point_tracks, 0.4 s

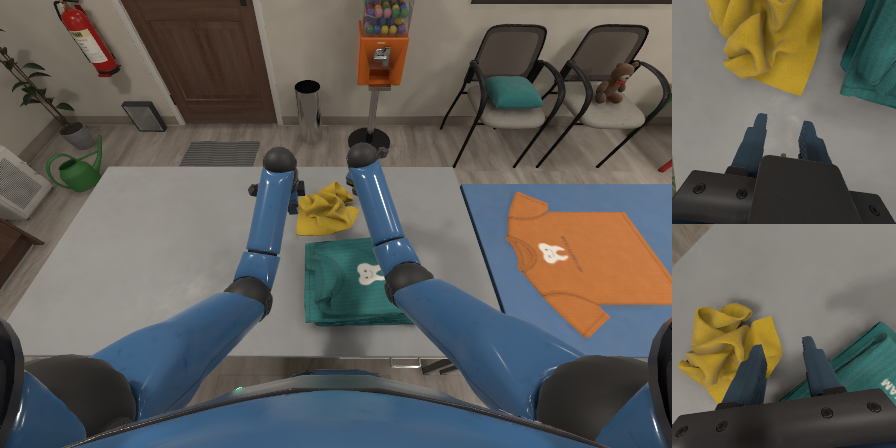R 94 -98 875, 14 28 95, 87 42 -25, 41. L -135 -61 852, -1 38 93, 9 92 -37, 38. Base. Head 0 56. Camera 1631, 0 -56 -83
0: (362.9, 176.1, 0.761)
1: (355.9, 188.8, 0.883)
2: (372.9, 196.4, 0.867)
10: (285.9, 184.1, 0.741)
11: (292.3, 212.0, 0.841)
12: (291.8, 195.3, 0.863)
base: (0.000, 0.000, 0.000)
head: (0.000, 0.977)

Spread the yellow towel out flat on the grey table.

0: (357.4, 172.8, 0.768)
1: (351.2, 186.3, 0.889)
2: (368.0, 191.7, 0.876)
10: (288.6, 180.4, 0.746)
11: (294.1, 208.7, 0.846)
12: (294.7, 192.1, 0.868)
head: (-0.002, 0.978)
